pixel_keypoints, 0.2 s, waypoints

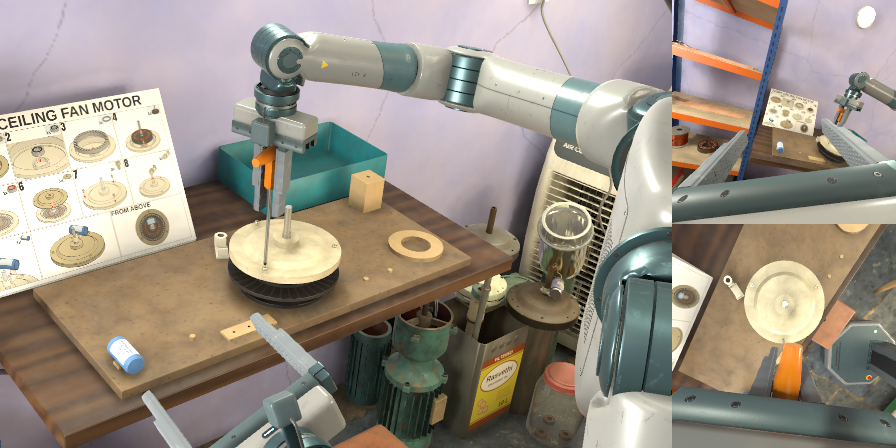R -108 -31 1480, -9 87 48, 88 30 -38, 23. L -135 150 969, -54 -39 75, 78 -56 28, 128. Base. Camera 920, 10 -87 -48

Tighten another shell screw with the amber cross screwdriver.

R438368499425473489440467510 L428802500429648500315772500
